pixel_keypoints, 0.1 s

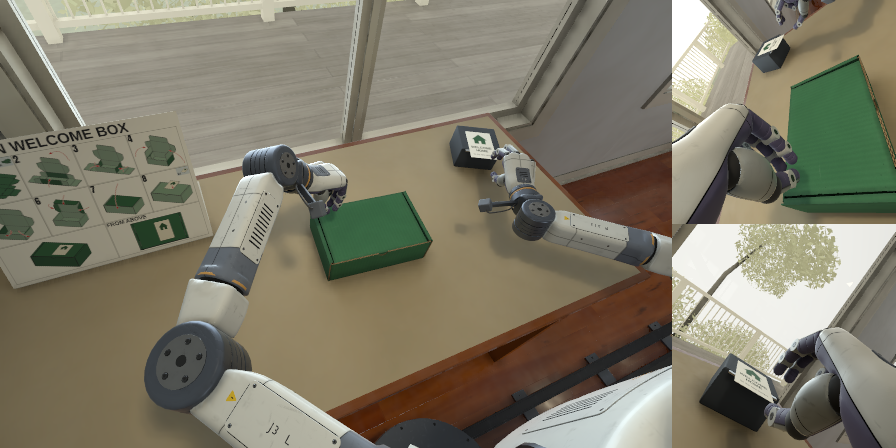R 426 -155 972, -2 -22 97, 10 -97 -22, 32, tips 15 24 124, 24 70 125, 6 70 125, -10 40 66, -21 39 59. L -12 -38 799, 3 52 85, -78 54 -31, 2, tips 15 -36 125, 21 -54 126, 4 -53 125, -13 -52 122, -28 -55 109. Base. Camera 775, 9 -59 -80

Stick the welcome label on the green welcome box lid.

R673421545651424539655397535t500500500i500501500m500501500r500500499l500500500 L490419501491475502496470499t500495500i500505500m500502500r500501500l500502500 B500500500
